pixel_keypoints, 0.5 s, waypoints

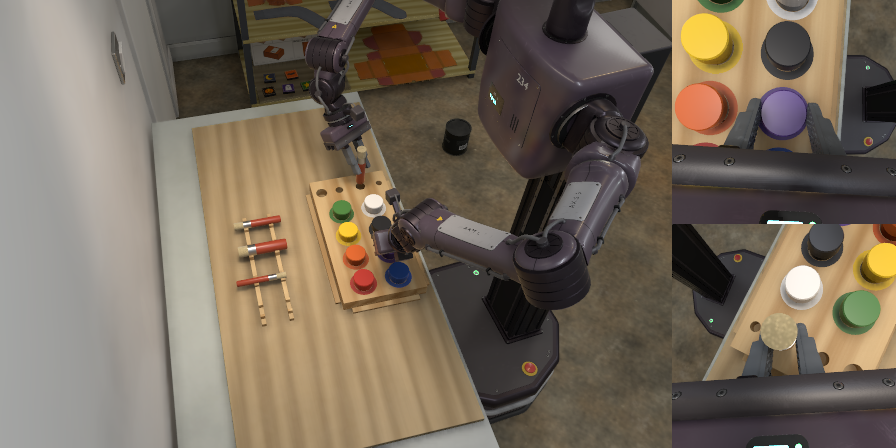R 60 -139 1505, 39 83 40, -72 54 -43, 21. L 124 48 1410, -12 16 98, 97 -18 15, 44. Base. Camera 1204, 0 -62 -78

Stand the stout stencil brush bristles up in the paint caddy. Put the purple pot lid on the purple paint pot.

R505346499527409497521415503 L565518499570525500537534498 B500500500
